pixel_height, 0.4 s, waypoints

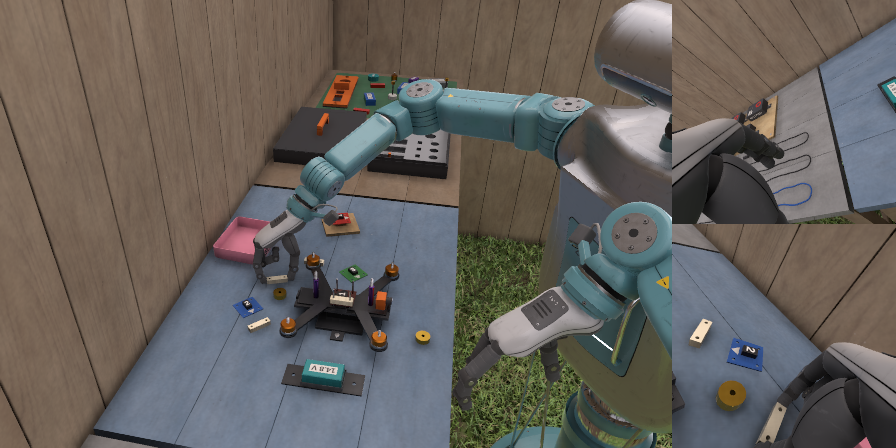R -116 728 899, 3 98 -20, -98 -1 -19, 26, tips 15 18 125, 15 73 126, 7 44 64. L 207 517 444, 0 100 0, 97 0 25, 96, tips 15 12 123, 21 -106 124, 4 -106 125. Base. Camera 744, 0 55 83, 100 -1 0

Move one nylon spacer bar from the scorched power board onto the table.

R275274017500500500507t500495500i500508500m500499504
